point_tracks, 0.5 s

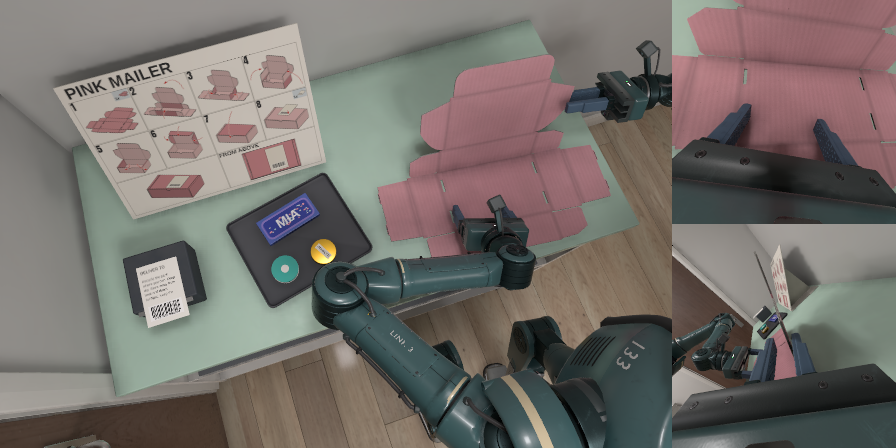R 456 -237 944, -99 13 5, -6 -70 71, 22. L 297 -26 993, -1 -47 88, 100 -1 0, 88. Base. Camera 958, 0 -30 -95
0: (630.8, 93.1, 0.938)
1: (572.6, 107.5, 0.929)
2: (563.9, 96.1, 0.959)
10: (496.9, 239.7, 0.888)
11: (505.4, 210.2, 0.994)
12: (453.0, 210.7, 0.993)
base: (0.000, 0.000, 0.000)

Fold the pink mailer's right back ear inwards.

0: (633.4, 101.5, 0.985)
1: (569.6, 118.6, 1.026)
2: (568.1, 113.5, 1.039)
10: (495.5, 239.8, 0.898)
11: (503.4, 212.2, 1.006)
12: (451.6, 212.5, 1.005)
